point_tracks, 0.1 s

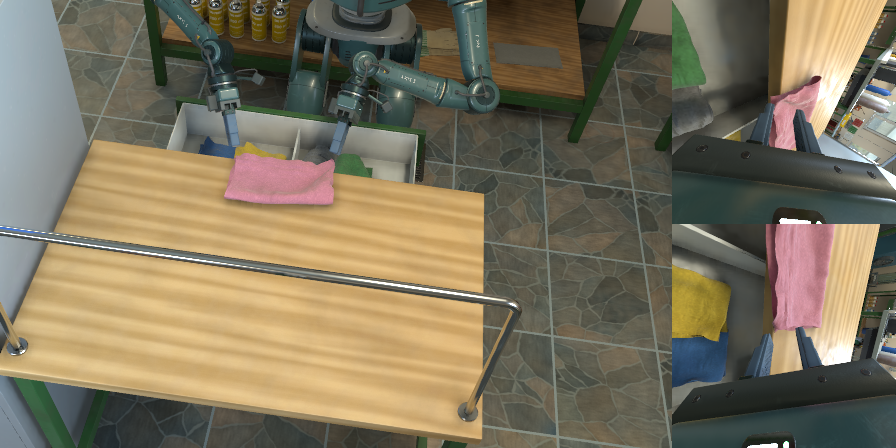R -243 -198 1861, 16 98 13, 27 8 -96, 33. L 0 -180 1871, -31 95 4, -14 -1 -99, 28. Base. Camera 2210, 7 -61 -79
0: (223.4, 89.2, 1.846)
1: (231.0, 140.0, 1.887)
2: (234.2, 139.5, 1.836)
10: (350.7, 99.6, 1.866)
11: (333.7, 146.6, 1.847)
12: (336.6, 148.7, 1.895)
base: (0.000, 0.000, 0.000)

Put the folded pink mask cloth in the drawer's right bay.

0: (217.8, 84.4, 1.825)
1: (227.4, 134.4, 1.877)
2: (232.7, 135.2, 1.826)
10: (356.2, 93.5, 1.862)
11: (339.5, 140.8, 1.842)
12: (342.5, 143.0, 1.893)
